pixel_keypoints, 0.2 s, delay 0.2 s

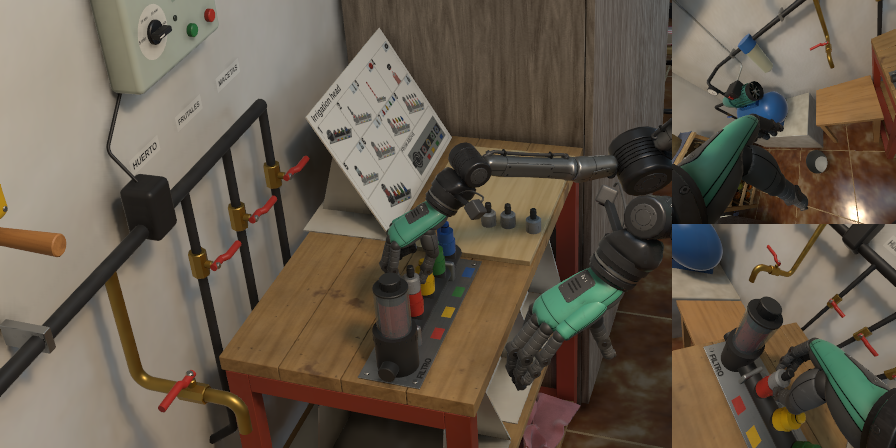R 130 93 1866, 6 86 50, -98 13 -12, 18, tips 15 31 123, 24 66 125, 6 64 124, -10 42 56, -22 41 51. L 277 166 1345, 11 84 54, 98 -18 7, 96, tips 15 12 123, 21 -106 124, 4 -106 125, -13 -107 122, -28 -104 102. Base. Camera 1970, -11 -83 -54

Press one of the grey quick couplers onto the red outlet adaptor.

R573499504582588504569591505t503529487i498484495m499487495r500500500l501499501 L722584500767687500677715500 B500500500
